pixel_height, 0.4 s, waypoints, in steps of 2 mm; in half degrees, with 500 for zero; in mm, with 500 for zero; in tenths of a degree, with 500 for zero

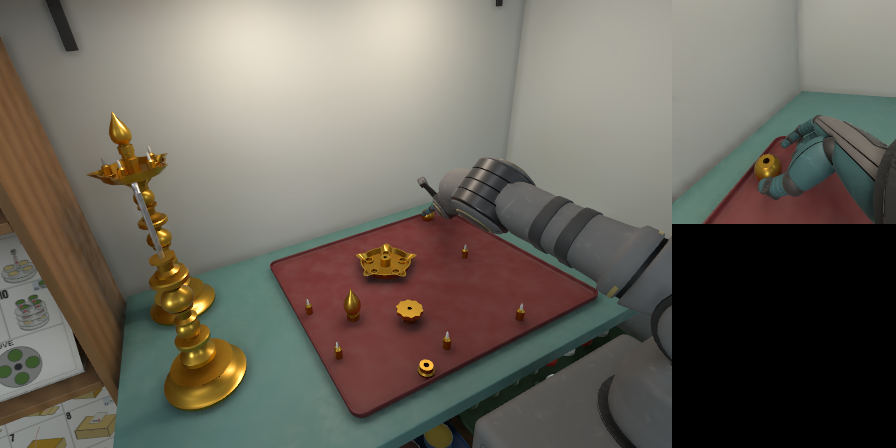R 229 476 931, -41 65 64, 84 0 54, 33, tips 13 8 105, 13 70 105, 5 37 62. Base. Camera 1378, -5 47 88, 100 10 0

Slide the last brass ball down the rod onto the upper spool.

R428214440500500500499t500501500i500500500m500500501 B500500500
